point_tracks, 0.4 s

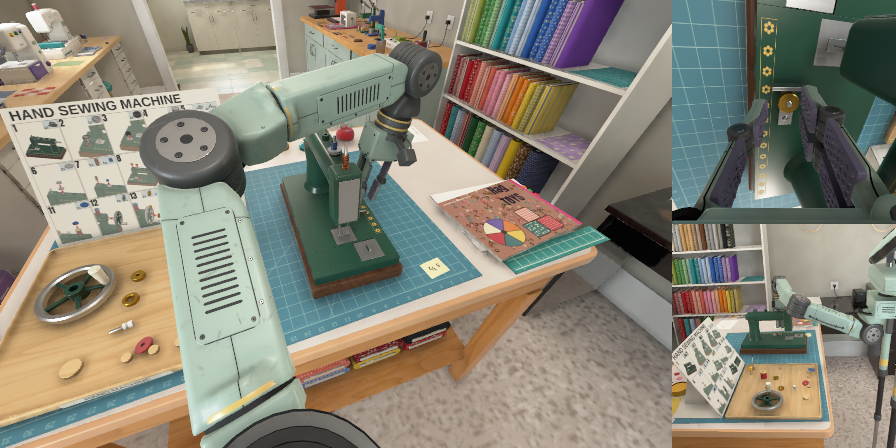R 64 -69 606, -25 74 62, -89 8 -45, 30. Base. Head -17 43. Camera 481, 0 -73 -68
0: (384.2, 140.3, 0.532)
1: (374.0, 191.0, 0.618)
2: (354.6, 191.7, 0.595)
base: (0.000, 0.000, 0.000)
head: (-0.300, 0.752)

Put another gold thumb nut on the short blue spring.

0: (393.5, 139.8, 0.516)
1: (377.6, 190.5, 0.604)
2: (367.0, 197.8, 0.566)
